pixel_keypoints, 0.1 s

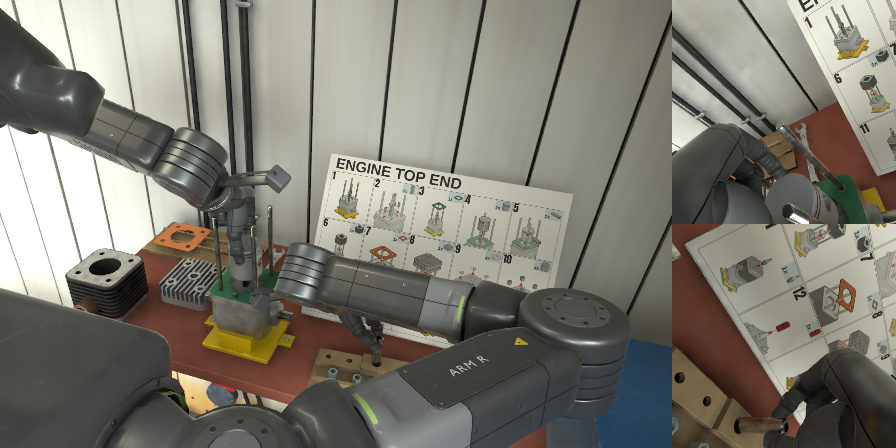R 66 182 787, 43 84 34, 29 -48 83, 2, tips 16 34 124, 17 57 125, 7 45 63, -10 42 56, -22 41 51. L -146 31 791, 2 82 57, -9 57 -82, 31, tips 16 -14 125, 15 -75 126, 6 -45 63, -10 -43 56, -22 -42 51. Base. Camera 633, 5 -85 -52

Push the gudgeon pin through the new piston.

R509576496540673499542662494t503524491i503477489m500500500r500500500l501499501 L397429500405537508411518492t501486499i501514497m500500500r500500500l501500500 B500500500
